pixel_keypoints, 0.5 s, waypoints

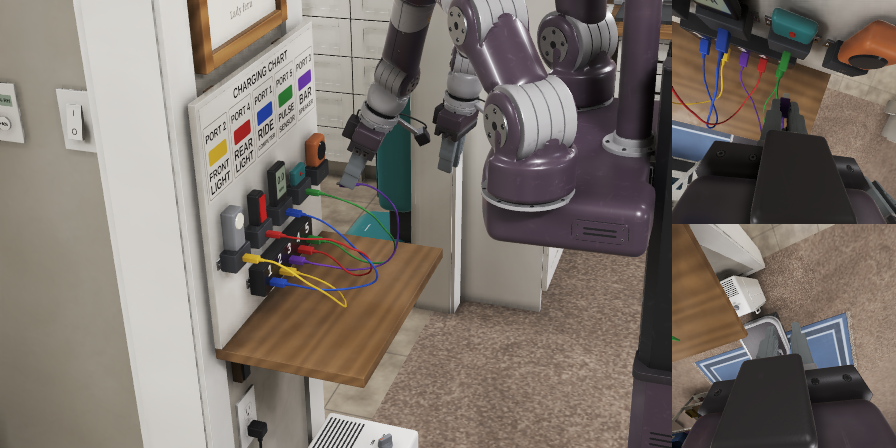R 227 -124 2082, -12 84 53, 52 -41 75, 22. L 26 -84 1898, -36 78 51, 25 -45 86, 13. Base. Camera 983, -4 -89 -46

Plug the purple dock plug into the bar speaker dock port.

R622328500606413500615402500 L530341538508413536505420543 B500500500
